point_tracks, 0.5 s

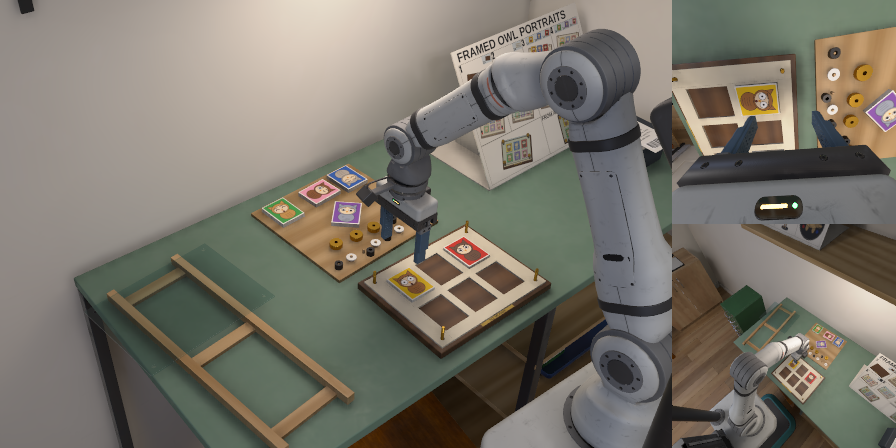R 121 35 1473, -1 78 63, -63 -49 60, 77. Base. Camera 1032, 0 -78 -63
0: (405.9, 189.2, 1.397)
1: (420.4, 256.4, 1.444)
2: (384.2, 229.2, 1.502)
base: (0.000, 0.000, 0.000)

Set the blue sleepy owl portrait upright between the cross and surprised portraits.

0: (376.0, 144.3, 1.504)
1: (390.4, 208.1, 1.551)
2: (356.8, 184.7, 1.608)
